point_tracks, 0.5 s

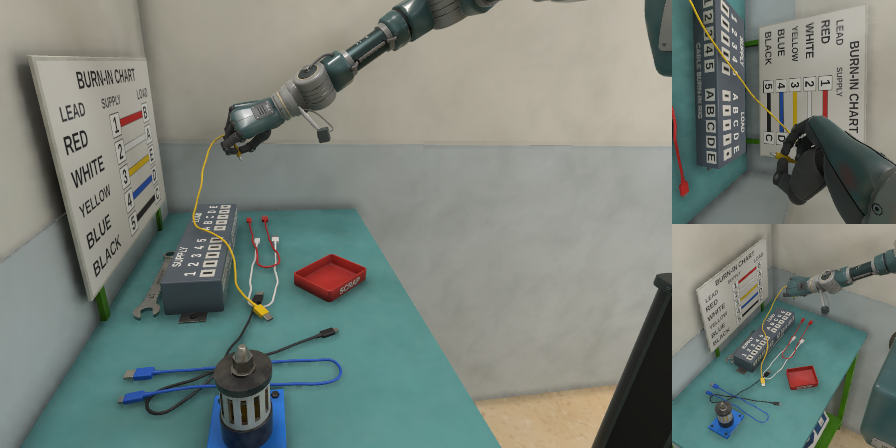R -219 -155 822, -59 48 65, -66 17 -73, 0, tips 19 36 106, 20 54 108, 7 45 63, -10 43 55, -22 42 51. Base. Camera 1194, 4 -92 -39
0: (259.0, 114.5, 0.744)
1: (237.2, 151.1, 0.829)
2: (229.3, 151.5, 0.814)
3: (0.019, 0.036, 0.106)
4: (0.020, 0.054, 0.108)
5: (0.007, 0.045, 0.063)
6: (-0.010, 0.043, 0.055)
7: (-0.022, 0.042, 0.051)
base: (0.000, 0.000, 0.000)

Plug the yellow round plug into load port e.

0: (237.1, 130.2, 0.755)
1: (231.4, 161.8, 0.859)
2: (222.1, 161.6, 0.850)
3: (0.020, 0.051, 0.098)
4: (0.021, 0.042, 0.100)
6: (-0.010, 0.044, 0.055)
7: (-0.021, 0.042, 0.051)
